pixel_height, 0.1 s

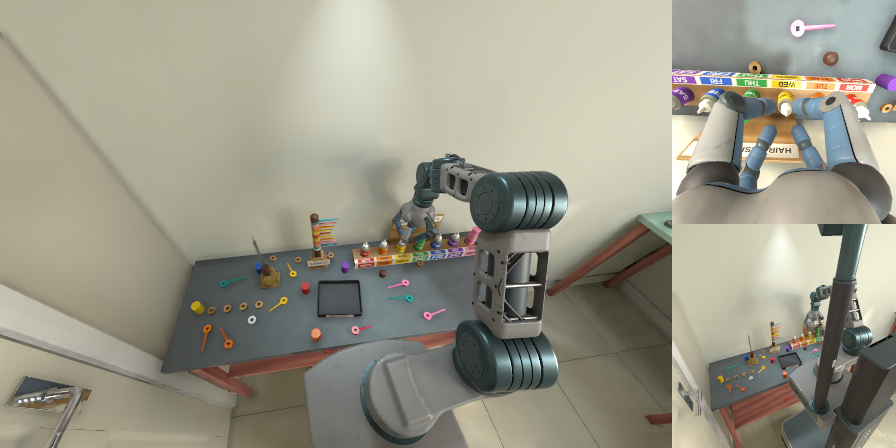R 260 643 545, -2 100 3, -83 -3 56, 37, tips 0 -28 157, 28 0 158, 0 28 158, -28 0 158. Base. Camera 788, 0 73 68, 100 0 0

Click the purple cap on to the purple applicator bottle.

R395238145503494502499t500500500i500500500m500500500r501500500 B500500500
